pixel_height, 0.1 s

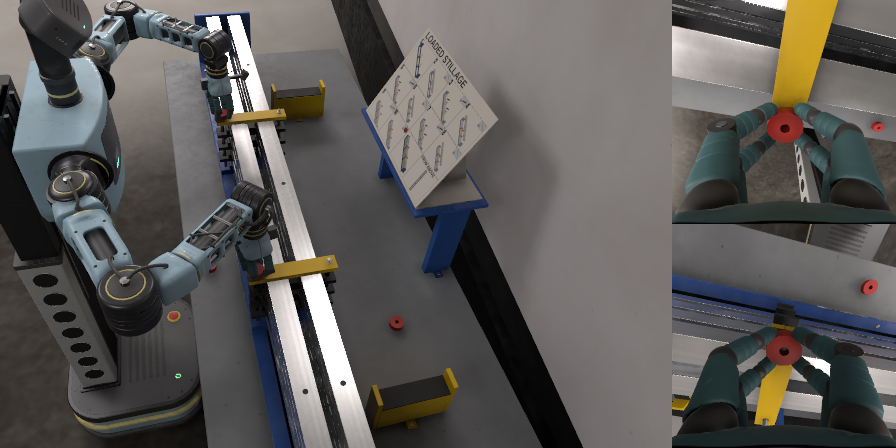R -105 1002 763, 0 100 0, -47 0 89, 15, tips 19 -15 130, 19 16 130, -19 16 130, -19 -16 130. L -265 1003 1343, 0 100 0, 43 0 -90, 17, tips 19 18 131, 19 -15 131, -19 -17 130, -19 19 131. Base. Camera 1265, 6 74 67, 100 -8 0

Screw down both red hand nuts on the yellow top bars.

R254268263500512500485t500508497i500488496m500489496r500512496 L220112262500514500483t500492498i500512495m500514495r500485495 B500500500
